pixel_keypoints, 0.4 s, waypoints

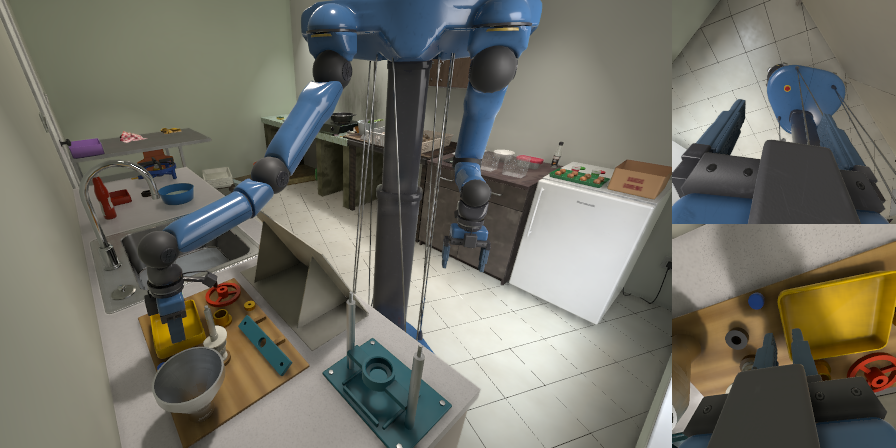R -370 252 743, -6 90 44, -53 -40 75, 22. L 380 122 957, -1 93 37, -98 -8 19, 94. Base. Camera 634, -2 -89 -46

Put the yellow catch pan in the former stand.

R337615527346684521343667521 L631504499605556500645562500 B500500500
